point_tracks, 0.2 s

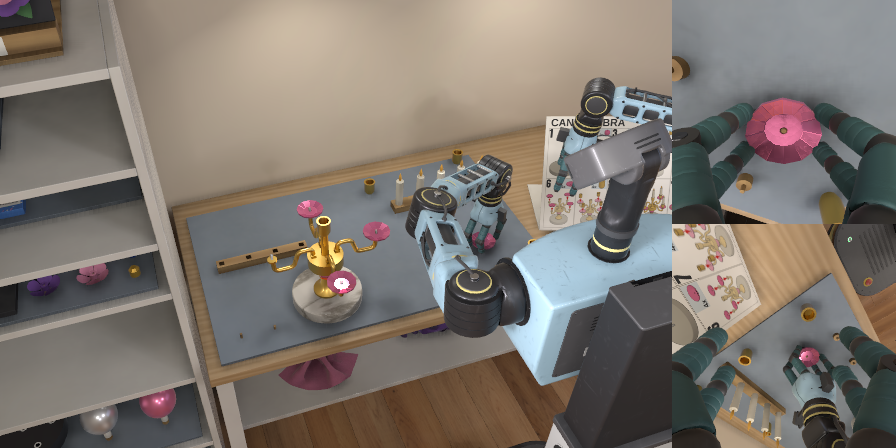R 553 -117 1647, -7 71 70, -31 65 -69, 88, tips 19 -52 131, 19 52 132, -19 51 131, -19 -52 132. L 381 38 1785, 3 73 68, 67 -52 53, 47, tips 19 31 131, 19 -32 131, -19 -33 131, -19 33 131. Base. Camera 1285, -3 -73 -68
0: (582.4, 133.8, 1.564)
1: (568.2, 160.9, 1.685)
2: (564.5, 188.1, 1.610)
3: (0.019, -0.052, 0.131)
4: (0.019, 0.052, 0.132)
5: (-0.019, 0.051, 0.131)
6: (-0.019, -0.052, 0.132)
10: (487.7, 202.9, 1.703)
11: (489.3, 230.9, 1.802)
12: (474.8, 244.6, 1.767)
13: (0.019, 0.031, 0.131)
14: (0.019, -0.032, 0.131)
15: (-0.019, -0.033, 0.131)
16: (-0.019, 0.033, 0.131)
base: (0.000, 0.000, 0.000)

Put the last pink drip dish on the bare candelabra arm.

0: (582.5, 133.8, 1.563)
1: (568.3, 160.9, 1.685)
2: (564.6, 188.1, 1.609)
4: (0.019, 0.053, 0.131)
5: (-0.019, 0.052, 0.131)
10: (487.4, 194.5, 1.682)
11: (487.4, 224.9, 1.777)
12: (476.1, 235.5, 1.750)
13: (0.018, 0.022, 0.129)
14: (0.019, -0.018, 0.128)
15: (-0.019, -0.017, 0.128)
16: (-0.019, 0.018, 0.128)
